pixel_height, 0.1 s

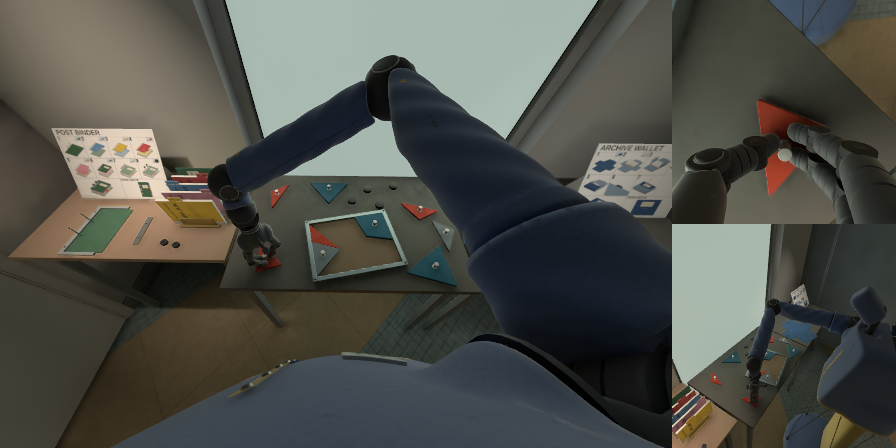R -259 730 400, 0 100 0, -81 0 -59, 8, tips 0 -16 177, 15 13 178, -15 16 179. Base. Camera 765, 0 80 60, 100 0 0

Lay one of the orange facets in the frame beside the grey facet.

R265256034500500500492t500506500i500495500m500500500 B500500500
